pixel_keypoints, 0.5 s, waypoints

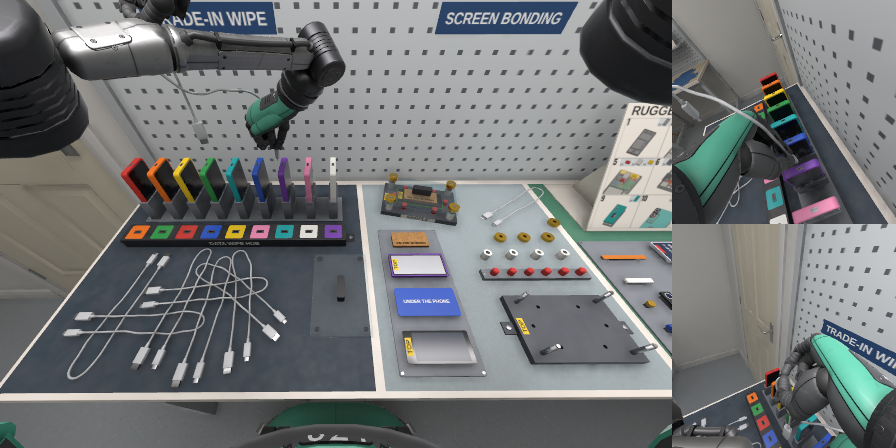R -247 -237 299, -58 70 43, -63 -71 31, 0, tips 17 40 107, 19 53 108, 6 45 65, -10 42 57, -22 41 52. L -135 -175 536, -4 44 90, 100 0 5, 0, tips 15 -39 125, 17 -51 126, 6 -44 66, -10 -42 59, -22 -41 53. Base. Head 0 43. Camera 489, 0 -67 -74

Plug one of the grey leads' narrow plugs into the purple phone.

R325091499303215497295201502t501505497i501495497m500499500r500499501l500500500 L430305513445379512435379510t500491497i501512496m500499498r499498498l500499498 B500500500
